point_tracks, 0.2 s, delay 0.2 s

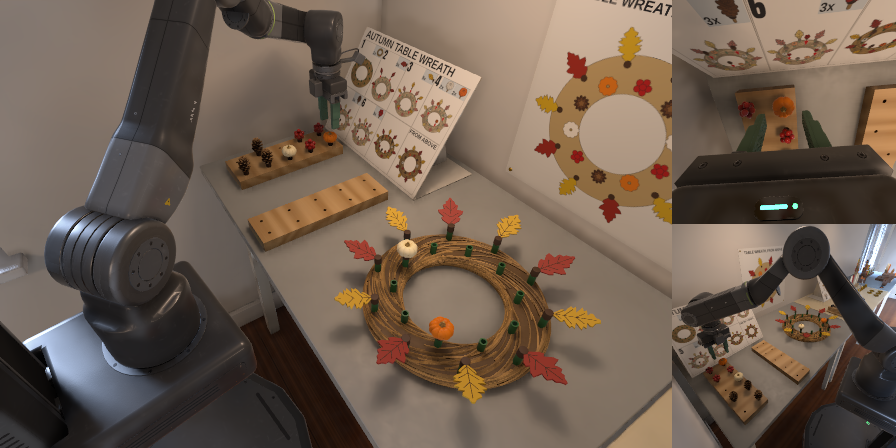R -17 -275 1065, 3 74 68, 51 57 -64, 48. Base. Camera 618, -3 -74 -67
0: (326.4, 73.4, 0.984)
1: (322.1, 113.3, 1.087)
2: (335.2, 123.8, 1.043)
base: (0.000, 0.000, 0.000)

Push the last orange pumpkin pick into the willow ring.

0: (326.3, 75.2, 0.985)
1: (322.1, 114.7, 1.089)
2: (335.2, 125.3, 1.045)
